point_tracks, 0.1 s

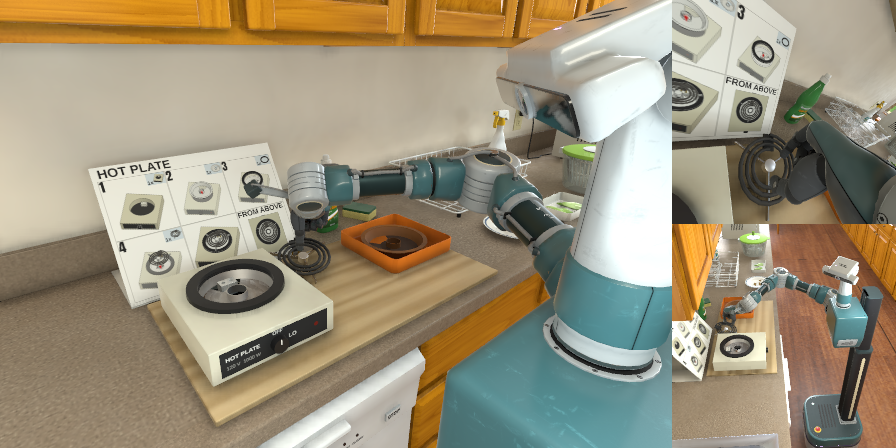R -77 34 901, -9 81 57, 5 -57 82, 16, tips 15 25 124, 15 69 125, 7 44 74, -10 40 66, -22 39 60. Base. Camera 493, 0 -92 -40
0: (303.0, 191.9, 0.832)
1: (299.5, 243.0, 0.886)
2: (301.4, 233.2, 0.916)
3: (0.015, 0.025, 0.124)
4: (0.015, 0.069, 0.125)
5: (0.007, 0.044, 0.074)
6: (-0.010, 0.040, 0.066)
7: (-0.022, 0.039, 0.060)
base: (0.000, 0.000, 0.000)

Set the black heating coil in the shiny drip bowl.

0: (306.3, 196.9, 0.851)
1: (301.5, 245.6, 0.909)
2: (304.4, 235.8, 0.937)
4: (0.016, 0.069, 0.125)
7: (-0.021, 0.039, 0.060)
